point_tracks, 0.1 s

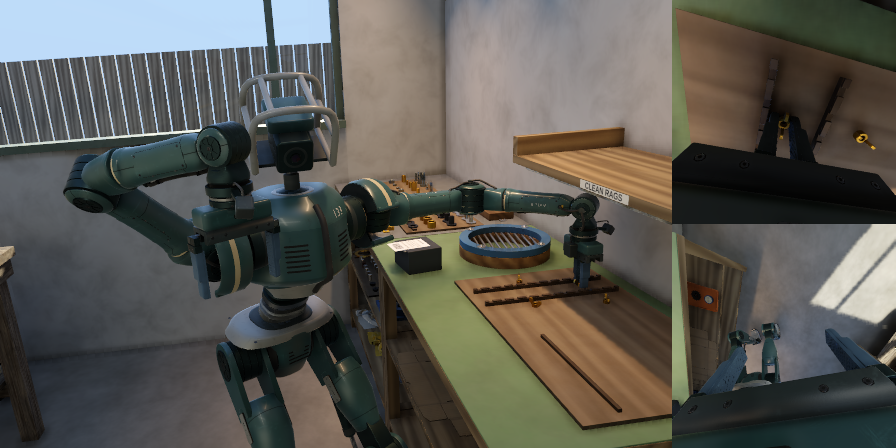R -148 85 837, 7 96 28, -80 22 -56, 110. L 658 154 1450, 8 96 28, 13 27 -95, 16. Base. Camera 623, -7 -96 -28
0: (230.5, 202.9, 0.804)
1: (275.9, 266.6, 0.874)
2: (200.5, 289.9, 0.801)
10: (582.2, 237.9, 1.417)
11: (583.9, 282.8, 1.433)
12: (576.3, 278.0, 1.467)
base: (0.000, 0.000, 0.000)

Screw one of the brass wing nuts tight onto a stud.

10: (582.4, 237.8, 1.418)
11: (582.1, 281.6, 1.442)
12: (577.9, 278.8, 1.461)
